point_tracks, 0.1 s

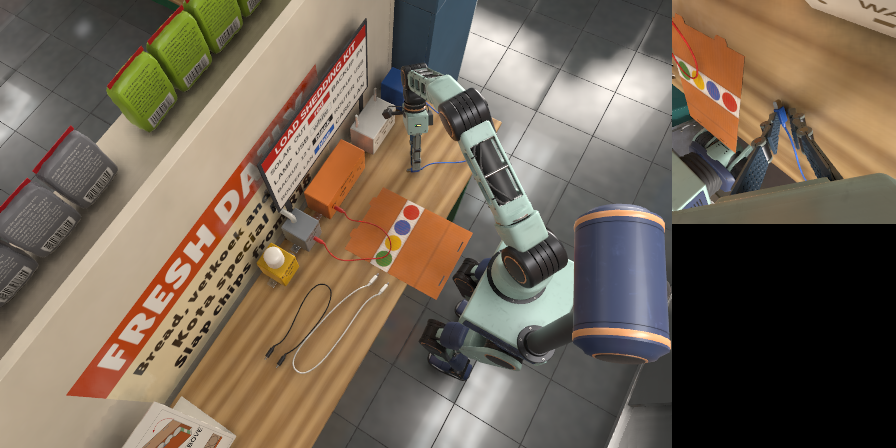R 249 -195 1586, 11 77 63, -6 -63 78, 18. Base. Camera 1451, -7 -36 -93
0: (414.2, 126.5, 1.511)
1: (415.6, 163.9, 1.571)
2: (413.3, 157.4, 1.601)
base: (0.000, 0.000, 0.000)

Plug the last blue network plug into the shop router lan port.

0: (414.6, 129.2, 1.510)
1: (416.0, 166.4, 1.571)
2: (413.8, 159.9, 1.601)
